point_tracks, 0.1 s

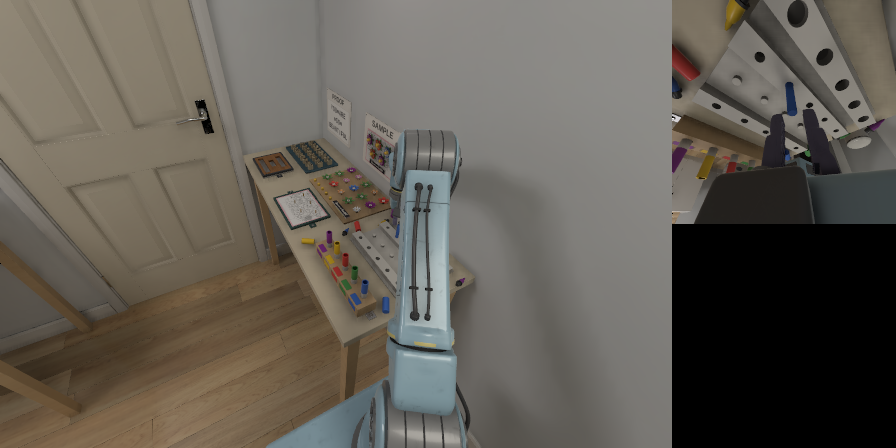R 194 -10 906, 0 83 56, 100 3 -4, 20. Camera 664, 0 -75 -66
0: (400.9, 186.0, 0.838)
1: (389.6, 219.7, 0.906)
2: (402.2, 220.1, 0.905)

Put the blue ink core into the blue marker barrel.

0: (400.6, 189.2, 0.846)
1: (389.4, 222.4, 0.914)
2: (401.8, 222.8, 0.912)
